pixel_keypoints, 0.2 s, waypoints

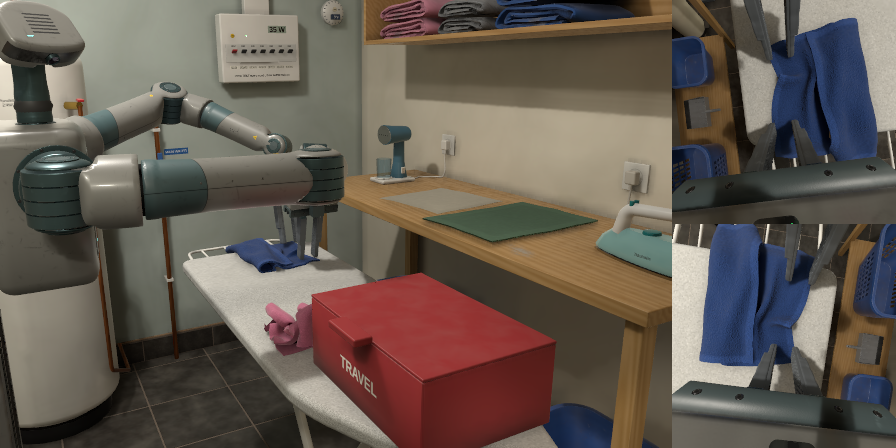R -73 74 1552, -8 90 44, 89 -13 44, 27. L -129 41 1680, 13 99 2, -89 13 -44, 30. Base. Camera 1369, -2 -97 -25

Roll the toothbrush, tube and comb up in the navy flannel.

R474478499 L448458500 B500500500
